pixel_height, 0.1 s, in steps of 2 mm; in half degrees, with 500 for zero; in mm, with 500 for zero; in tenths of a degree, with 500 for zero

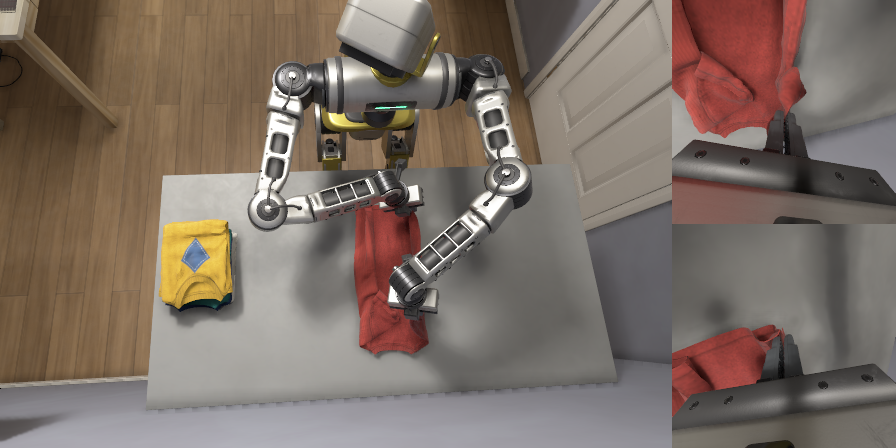R 258 1045 332, 49 87 2, 87 -49 4, 4. L 247 993 43, 32 92 -23, 92 -36 -14, 4. Base. Camera 1902, 4 96 26, 100 -4 0

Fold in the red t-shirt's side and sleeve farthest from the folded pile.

R408207427501499493498 L411310451500507494498 B500500500
